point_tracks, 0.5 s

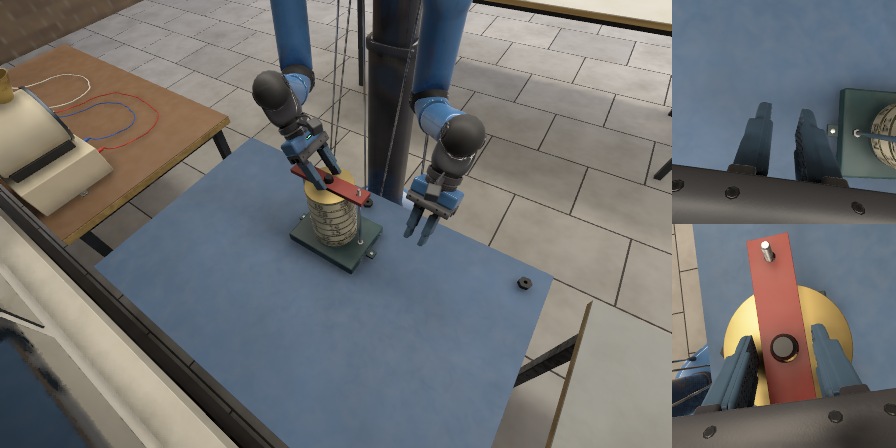R -20 -110 767, 50 73 46, -58 68 -44, 49. L 174 24 701, -26 83 49, -76 -49 43, 24. Base. Camera 800, -8 -58 -81
0: (298.2, 132.7, 0.711)
1: (334.9, 167.5, 0.782)
2: (317.6, 185.5, 0.752)
10: (438.4, 184.9, 0.642)
11: (406.7, 229.2, 0.711)
12: (424.4, 239.5, 0.692)
base: (0.000, 0.000, 0.000)

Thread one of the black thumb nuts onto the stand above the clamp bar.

0: (293.1, 120.6, 0.691)
1: (331.5, 157.4, 0.761)
2: (313.1, 175.7, 0.731)
10: (453.2, 191.4, 0.647)
11: (418.1, 232.6, 0.724)
12: (447.2, 247.0, 0.697)
